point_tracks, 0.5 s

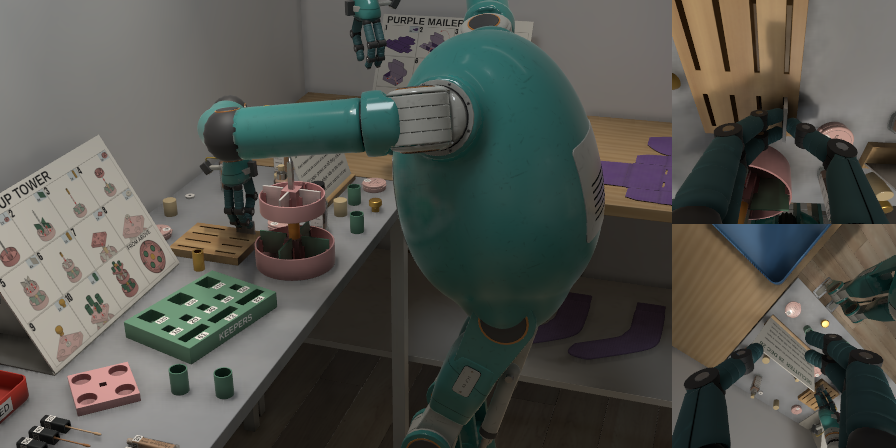R 69 -373 2219, 5 91 42, 42 37 -83, 46, tips 0 -32 145, 12 31 147, -12 31 147. L -190 -8 2073, 10 91 39, 37 -40 84, 0, tips 0 10 146, 12 -7 146, -12 -7 147. Base. Camera 914, -4 -90 -42
0: (363.9, 3.3, 2.168)
1: (359.3, 53.4, 2.246)
2: (372.3, 60.1, 2.191)
3: (0.000, -0.032, 0.145)
4: (0.012, 0.031, 0.147)
5: (-0.012, 0.031, 0.147)
10: (236.5, 165.5, 2.026)
11: (246.5, 217.3, 2.081)
12: (242.2, 221.0, 2.065)
13: (0.000, 0.010, 0.146)
14: (0.012, -0.007, 0.146)
15: (-0.012, -0.007, 0.147)
base: (0.000, 0.000, 0.000)

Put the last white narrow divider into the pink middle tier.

0: (363.9, 3.2, 2.168)
1: (359.3, 53.4, 2.246)
2: (372.3, 60.0, 2.191)
10: (235.7, 154.7, 2.017)
11: (245.8, 207.0, 2.072)
12: (241.5, 210.7, 2.055)
13: (0.000, -0.016, 0.130)
14: (0.012, 0.012, 0.137)
15: (-0.012, 0.012, 0.136)
